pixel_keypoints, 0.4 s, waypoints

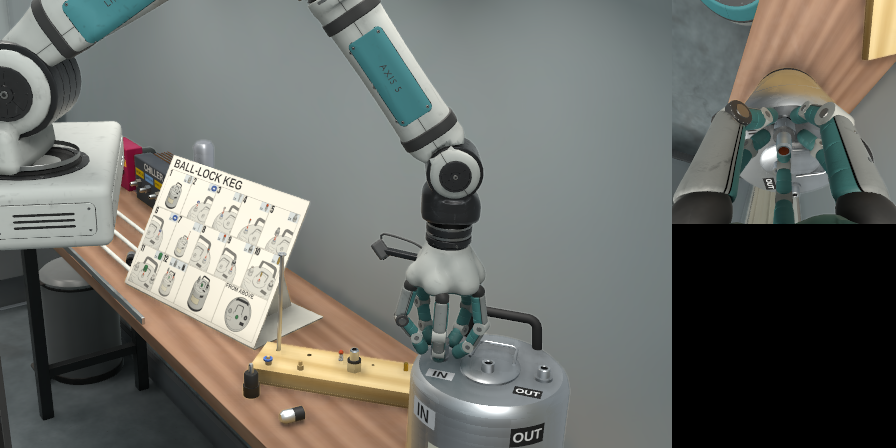R 143 163 1248, -2 93 36, 99 -2 13, 34, tips 0 -25 147, 24 -7 147, 15 20 147, -15 20 147, -24 -8 146. Base. Camera 859, 2 -93 -36

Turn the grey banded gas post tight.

R609556500593688484613664515t500500500i500500500m500500500r500500500l500500500
